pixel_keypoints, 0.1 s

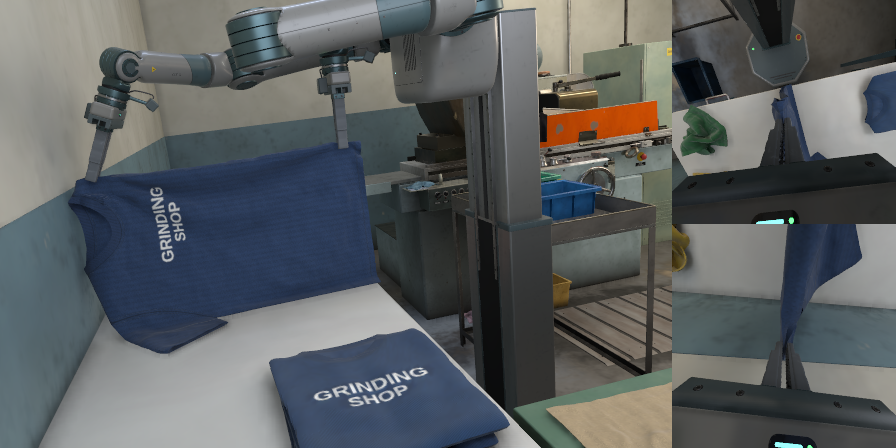R -558 -111 1215, -30 95 12, 17 18 -97, 7. L 15 -197 1292, 10 97 23, 16 21 -96, 4. Base. Camera 1287, -11 -97 -23

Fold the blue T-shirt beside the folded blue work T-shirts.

R262324512249397514242398508 L489275466494353468493353463 B500500500
